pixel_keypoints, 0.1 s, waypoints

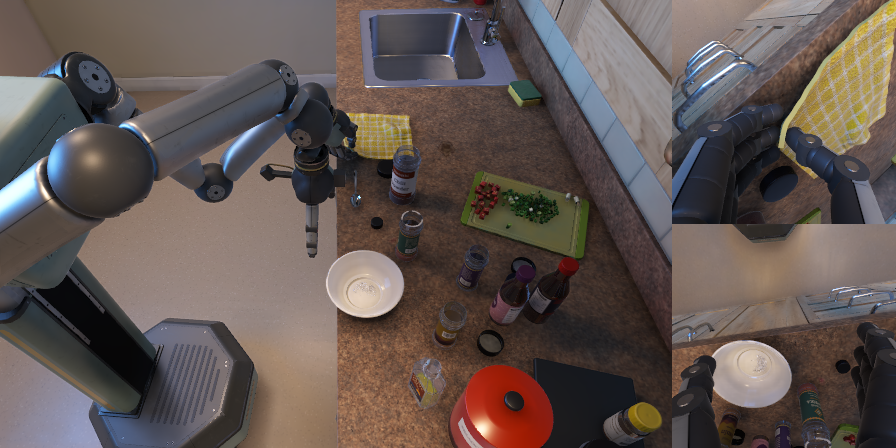R -39 -11 864, 2 63 78, 8 -78 63, 126, tips 0 -75 145, 23 74 147, 0 74 147, -23 74 147. L 36 -210 1182, 39 30 87, 53 -85 5, 3, tips 0 10 145, 23 -10 147, 0 -11 147, -23 -10 147. Camera 828, -2 -63 -78

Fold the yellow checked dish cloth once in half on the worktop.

R476426500476535500483451500 L495351500517372501507396499t500516500i500486500m500487500r500485500
